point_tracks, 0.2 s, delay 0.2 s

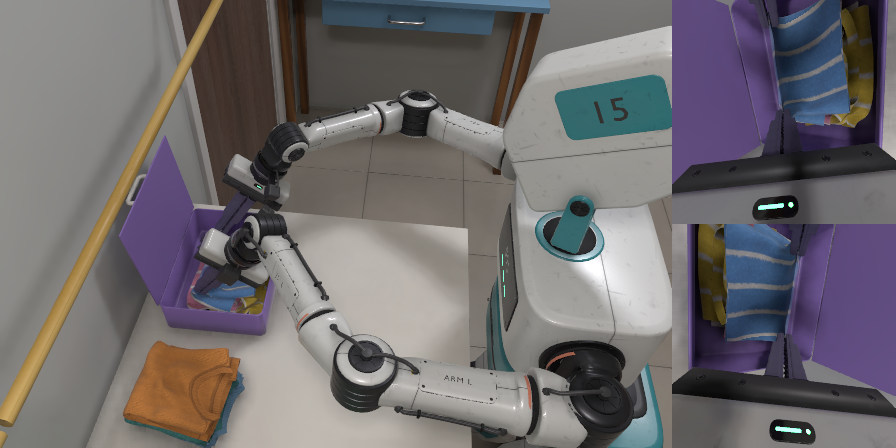R -240 6 1328, -58 63 52, -82 -46 -35, 3. L -260 121 1222, -55 42 72, 81 46 35, 2. Base. Camera 1054, 0 -67 -74
0: (250.6, 188.8, 1.265)
1: (226.7, 228.4, 1.332)
2: (217.1, 223.4, 1.323)
10: (228.3, 262.1, 1.135)
11: (206.9, 287.3, 1.226)
12: (197.0, 282.5, 1.218)
base: (0.000, 0.000, 0.000)

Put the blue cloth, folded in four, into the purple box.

0: (250.2, 189.1, 1.266)
1: (228.9, 230.1, 1.335)
2: (214.0, 222.3, 1.322)
10: (228.0, 262.5, 1.136)
11: (209.8, 289.3, 1.228)
12: (193.5, 281.5, 1.216)
